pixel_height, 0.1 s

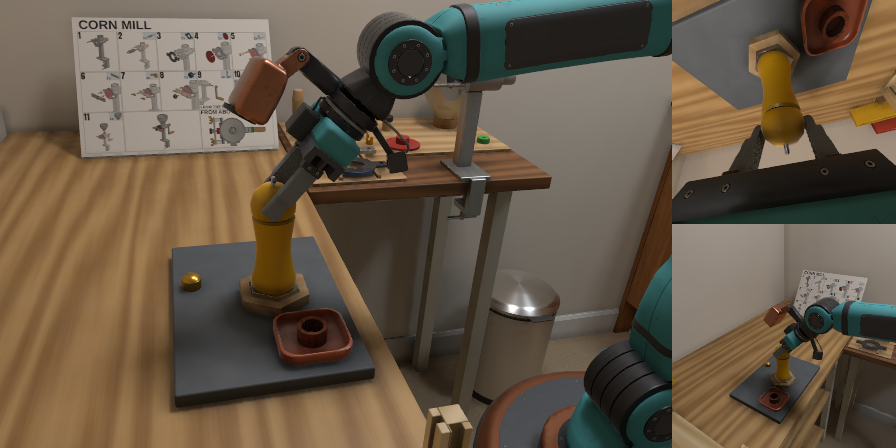R -64 292 640, -63 77 -11, 17 0 -98, 54. Camera 454, 2 45 89, 100 -4 0

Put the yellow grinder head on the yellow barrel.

R271199160500500500490
